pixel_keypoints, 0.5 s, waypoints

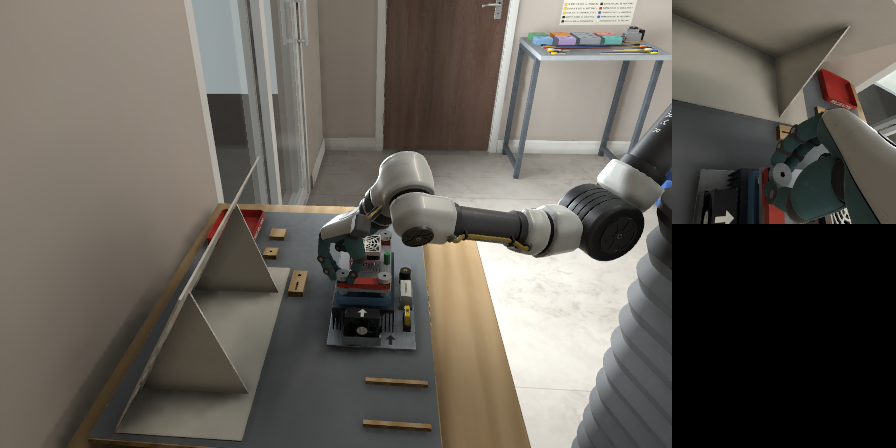R 12 86 848, 4 85 52, -85 -25 47, 15, tips 17 32 124, 23 62 125, 6 62 125, -10 40 63, -21 39 57. Base. Camera 1466, -2 -85 -52

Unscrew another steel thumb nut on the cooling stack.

R504483501511569516501574487t498512496i499494498m500494497r500500495l500500496 B500500500
